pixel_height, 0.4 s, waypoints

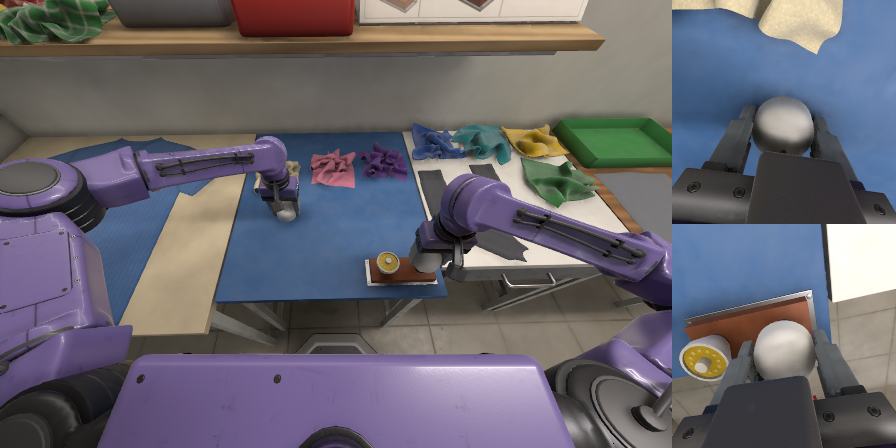R 214 483 215, 0 100 0, 100 0 -2, 58. L -150 550 401, 0 100 0, 100 0 -2, 58. Base. Head 0 57. Camera 566, 0 84 54, 100 0 0

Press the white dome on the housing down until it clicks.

R428256089500500500497 L285209015500500500495 B500500500 E501500
